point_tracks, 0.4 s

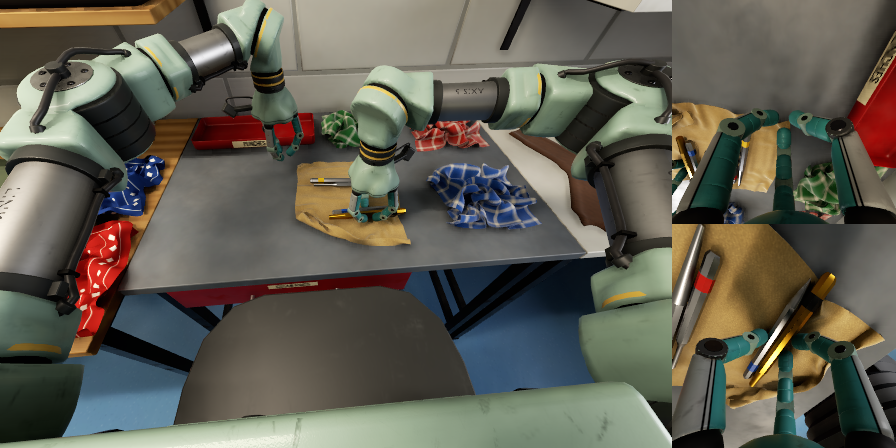R 69 -24 542, 0 62 79, 14 78 -61, 25, tips 0 -30 147, 16 10 146, -10 8 146. L -129 -177 608, 0 62 78, -72 -54 43, 15, tips 0 16 146, 14 -7 147, -13 -8 147. Base. Head -5 51. Camera 1207, 0 -62 -78
0: (373.4, 168.2, 0.447)
1: (364.5, 204.4, 0.555)
2: (369.1, 220.0, 0.528)
3: (0.000, -0.030, 0.147)
4: (0.016, 0.010, 0.146)
5: (-0.010, 0.008, 0.146)
10: (272.1, 100.7, 0.514)
11: (277.4, 147.4, 0.615)
12: (286.4, 153.3, 0.600)
13: (0.000, 0.016, 0.146)
14: (0.014, -0.007, 0.147)
15: (-0.013, -0.008, 0.147)
base: (0.000, 0.000, 0.000)
head: (-0.082, 0.897)

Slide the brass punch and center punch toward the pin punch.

0: (373.3, 168.2, 0.447)
1: (365.7, 208.6, 0.548)
2: (367.7, 215.5, 0.535)
3: (0.000, -0.019, 0.143)
4: (0.005, 0.003, 0.140)
5: (0.001, -0.001, 0.139)
10: (272.2, 100.7, 0.513)
11: (277.4, 147.3, 0.615)
12: (286.5, 153.3, 0.600)
13: (0.000, 0.016, 0.147)
14: (0.013, -0.008, 0.147)
15: (-0.014, -0.008, 0.147)
